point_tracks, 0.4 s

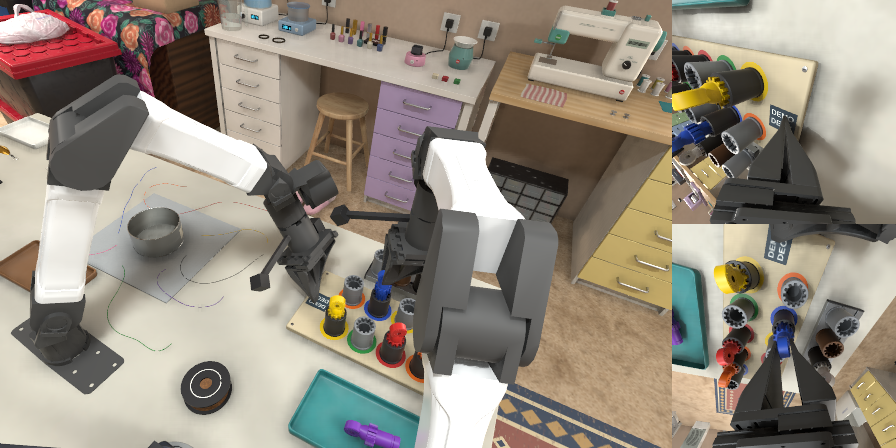R 84 88 682, -8 75 65, -2 -66 75, 17. L -41 133 739, 41 81 42, -76 4 65, 0. Camera 620, 8 -74 -66
0: (397.4, 221.2, 0.603)
1: (386.0, 283.2, 0.668)
2: (383.6, 266.8, 0.696)
10: (281.8, 244.4, 0.688)
11: (308.6, 295.5, 0.745)
12: (316.4, 296.3, 0.732)

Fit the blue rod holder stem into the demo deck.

0: (395.3, 230.5, 0.615)
1: (383.9, 288.1, 0.684)
2: (382.2, 276.2, 0.704)
10: (281.9, 244.4, 0.688)
11: (308.6, 295.4, 0.745)
12: (316.4, 296.3, 0.732)
